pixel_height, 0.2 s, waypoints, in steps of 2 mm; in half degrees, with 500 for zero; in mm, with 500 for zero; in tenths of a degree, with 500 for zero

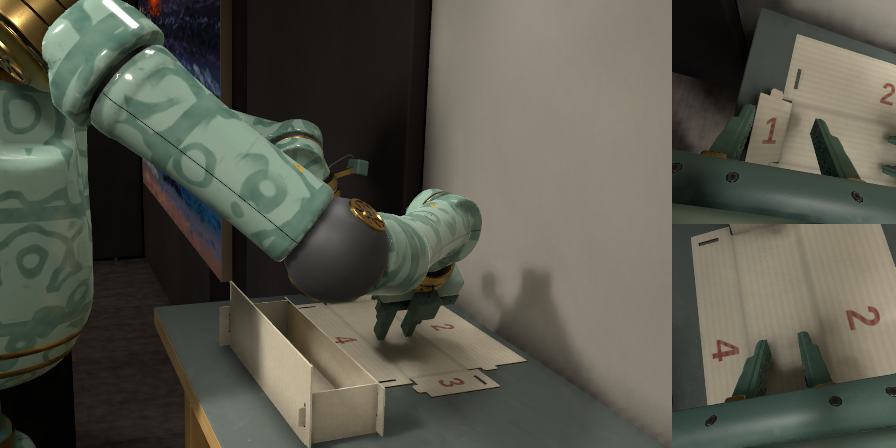R 91 398 1067, -20 82 53, 93 -1 37, 30. L 39 364 1227, 44 89 13, 38 -5 -92, 61. Base. Camera 1275, 1 23 97, 100 -3 0

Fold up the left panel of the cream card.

R393330436500500500499 L357269457500501500479 B500500500
